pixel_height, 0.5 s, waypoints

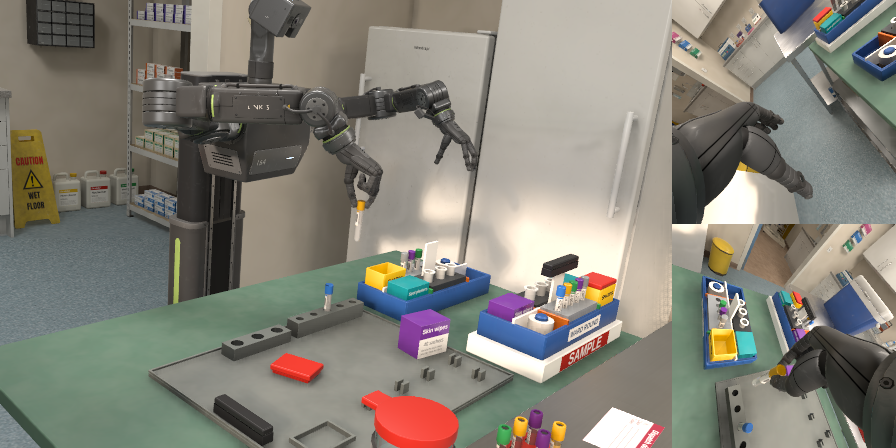R 77 312 1303, 0 100 0, 100 0 -1, 4, tips 13 27 104, 13 51 105, 6 38 52, -8 35 47, -18 35 42. L 352 323 1892, 0 100 0, -82 0 57, 81, tips 13 10 103, 18 -89 104, 3 -90 105, -11 -90 102, -24 -88 86. Base. Camera 552, 2 27 96, 100 -9 0

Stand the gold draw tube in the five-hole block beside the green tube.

R427186246500490499496t501510496i502489497m500500500r500499501l500499501 L453163229500500500500 B500500500
